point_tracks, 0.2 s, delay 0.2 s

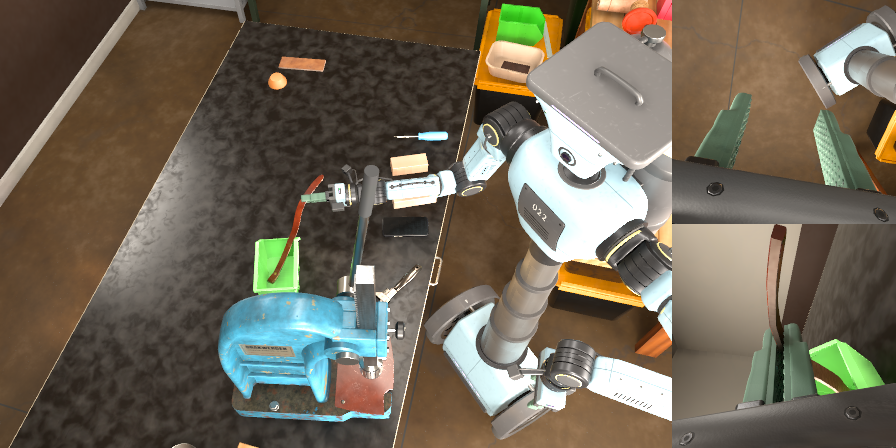R -92 -76 1686, -99 9 4, 6 17 98, 3. L 431 361 1216, -3 50 87, 28 -83 49, 51. Camera 1537, -8 -53 -84
0: (344.3, 193.9, 1.681)
1: (304.0, 196.9, 1.675)
2: (304.9, 198.6, 1.698)
10: (554.4, 375.3, 1.112)
11: (535.9, 374.4, 1.233)
12: (532.5, 406.2, 1.199)

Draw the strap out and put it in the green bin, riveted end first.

0: (339.5, 194.7, 1.693)
1: (300.3, 202.1, 1.696)
2: (301.6, 203.7, 1.715)
10: (554.3, 375.3, 1.112)
11: (535.9, 374.4, 1.233)
12: (532.4, 406.2, 1.199)
